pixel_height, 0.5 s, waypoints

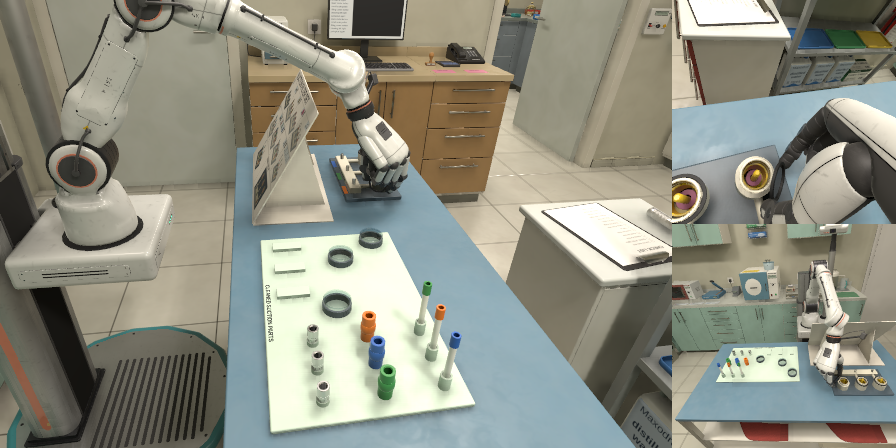R 129 489 1027, -9 95 31, 83 25 -51, 28, tips 21 32 177, 22 100 178, 9 62 95, -14 58 85, -30 57 77. Base. Camera 541, 2 52 86, 100 -4 0

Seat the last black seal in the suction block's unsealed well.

R379167087500500500485t500506499i501495499m500500500r500502498l500500500 B500500500
